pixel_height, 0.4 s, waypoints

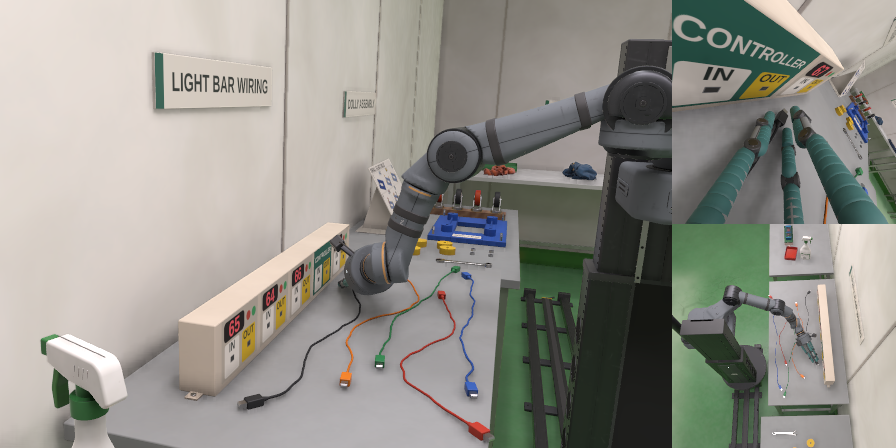R 49 419 1360, -22 39 90, -9 -92 38, 30. Base. Camera 442, 1 21 98, 100 -4 0

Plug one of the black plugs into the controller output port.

R348277022499500500501 B500500500
